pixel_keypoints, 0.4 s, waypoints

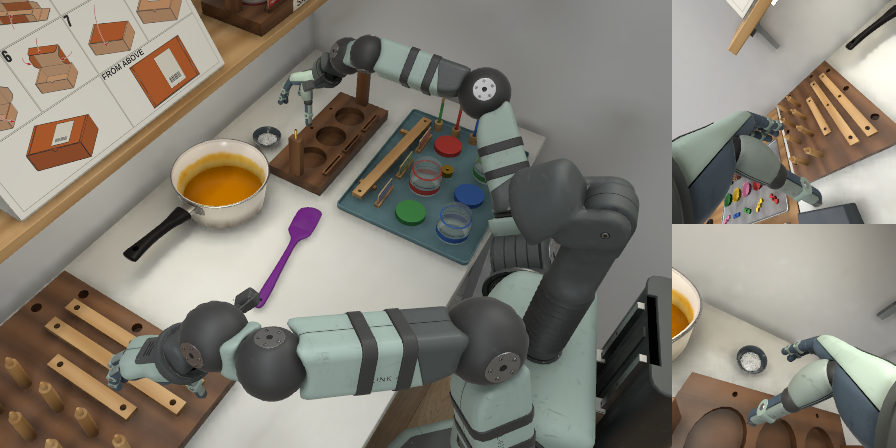R -87 -248 1349, -23 75 62, -63 -60 50, 80, tips 13 -7 104, 20 86 105, 5 85 105, -9 34 55. L -216 196 774, -3 66 75, 96 23 -16, 81, tips 13 10 103, 18 -89 104, 3 -89 105, -11 -90 102. Base. Camera 971, 3 -65 -76

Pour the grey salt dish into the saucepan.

R438267531444358529417321530t500500500i500500500r500500500 L307656502363748502290715502 B500500500
